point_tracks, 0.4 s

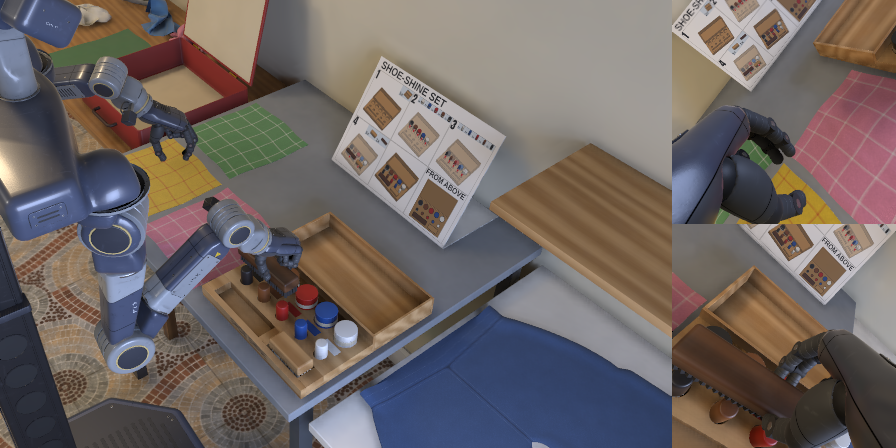R -122 92 1616, -3 73 68, 73 -45 51, 34, tips 16 22 124, 23 72 125, 6 71 125, -10 43 56, -22 42 51. L -368 -158 1794, -4 74 67, -96 16 -23, 35, tips 15 -22 125, 24 -71 125, 6 -72 126, -10 -40 66, -22 -39 60. Base. Camera 1290, 4 -74 -67
0: (274.4, 225.0, 1.534)
1: (265.4, 274.1, 1.602)
2: (285.8, 261.5, 1.630)
3: (0.016, 0.022, 0.124)
4: (0.023, 0.072, 0.125)
5: (0.006, 0.071, 0.125)
6: (-0.010, 0.043, 0.056)
7: (-0.022, 0.042, 0.051)
10: (167.7, 109.0, 1.714)
11: (161.1, 155.0, 1.788)
12: (185.4, 151.7, 1.800)
13: (0.015, -0.022, 0.125)
14: (0.024, -0.071, 0.125)
15: (0.006, -0.072, 0.126)
16: (-0.010, -0.040, 0.066)
17: (-0.022, -0.039, 0.060)
base: (0.000, 0.000, 0.000)

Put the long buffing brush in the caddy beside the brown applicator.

0: (250.3, 242.8, 1.512)
1: (244.4, 290.1, 1.583)
2: (260.4, 281.2, 1.602)
3: (0.017, 0.050, 0.116)
4: (0.022, 0.057, 0.122)
5: (0.006, 0.058, 0.120)
6: (-0.010, 0.042, 0.056)
7: (-0.021, 0.041, 0.051)
10: (167.7, 109.0, 1.714)
11: (161.2, 155.0, 1.788)
12: (185.2, 151.7, 1.800)
15: (0.007, -0.072, 0.126)
17: (-0.021, -0.039, 0.059)
